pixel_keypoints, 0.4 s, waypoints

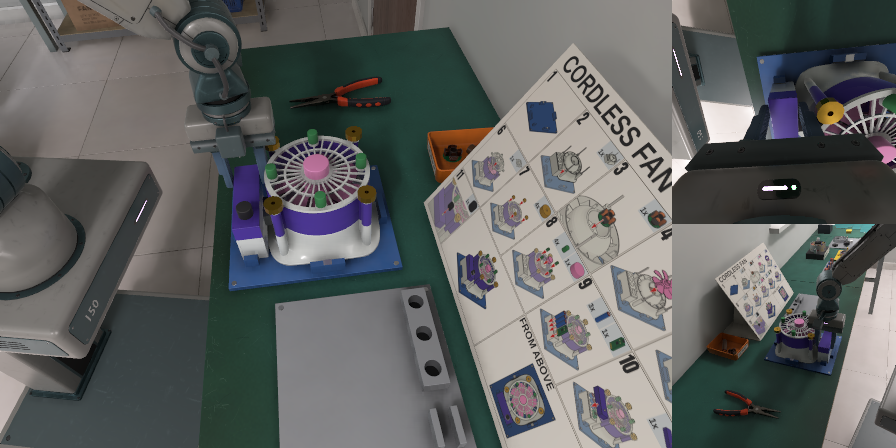R -135 -73 661, 5 63 78, 99 -12 4, 42. Camera 542, -5 -62 -78

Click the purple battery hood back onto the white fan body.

R372251387364376404429365406
